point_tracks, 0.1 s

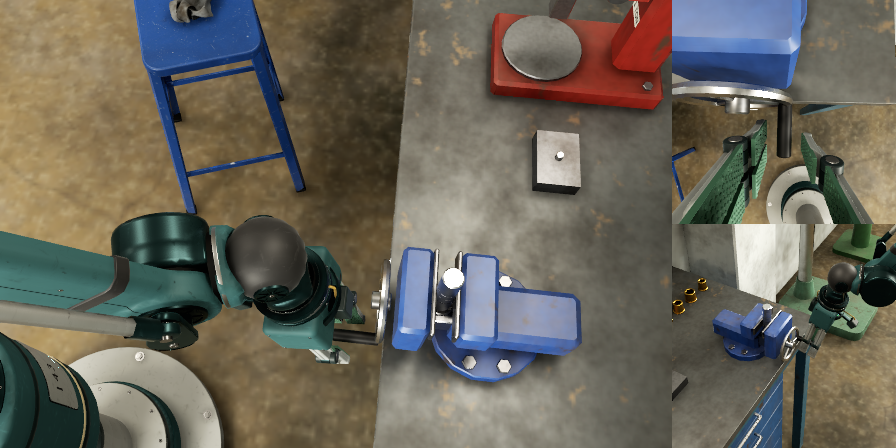R 5 159 909, 25 41 88, -11 91 -39, 46. Camera 957, -1 -39 -92
0: (314.9, 309.8, 0.803)
1: (340.8, 311.7, 0.922)
2: (335.6, 357.3, 0.895)

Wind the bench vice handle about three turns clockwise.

0: (305.4, 301.5, 0.772)
1: (334.5, 298.0, 0.894)
2: (327.4, 358.5, 0.860)
